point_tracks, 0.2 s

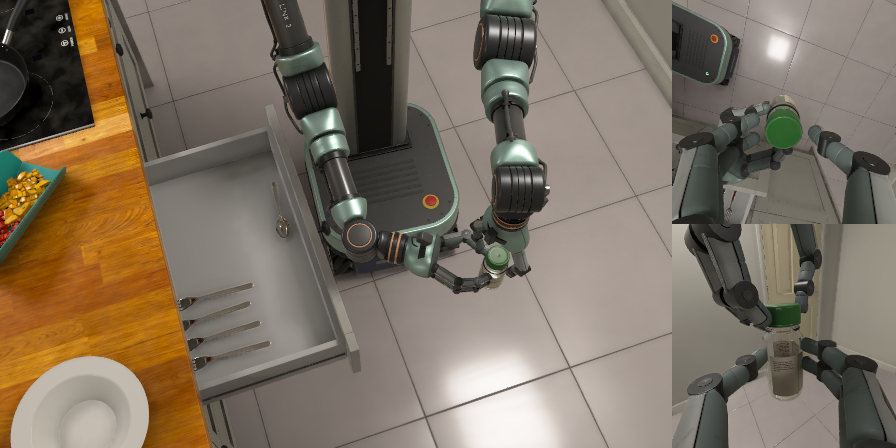R 273 77 1430, 97 19 -14, -23 87 -43, 34, tips 0 -26 145, 12 25 147, -12 25 146. L 288 56 1379, 6 46 89, 55 73 -41, 53, tips 0 36 145, 12 -34 146, -12 -35 146. Camera 2265, -6 -46 -89
0: (419.2, 251.8, 1.446)
1: (485.7, 251.7, 1.441)
2: (481.2, 278.1, 1.418)
3: (0.000, -0.026, 0.145)
4: (0.012, 0.025, 0.147)
5: (-0.012, 0.025, 0.146)
10: (506.6, 223.4, 1.272)
11: (510.6, 269.9, 1.363)
12: (484.4, 239.3, 1.394)
13: (0.000, 0.036, 0.145)
14: (0.012, -0.034, 0.146)
15: (-0.012, -0.035, 0.146)

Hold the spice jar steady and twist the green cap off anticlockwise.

0: (419.2, 251.8, 1.446)
1: (485.1, 255.1, 1.438)
2: (481.8, 274.4, 1.421)
3: (0.000, -0.001, 0.135)
4: (0.012, 0.005, 0.140)
5: (-0.012, 0.006, 0.140)
10: (506.1, 223.3, 1.273)
11: (510.1, 269.9, 1.364)
12: (484.0, 239.4, 1.394)
13: (0.000, 0.036, 0.146)
14: (0.012, -0.035, 0.146)
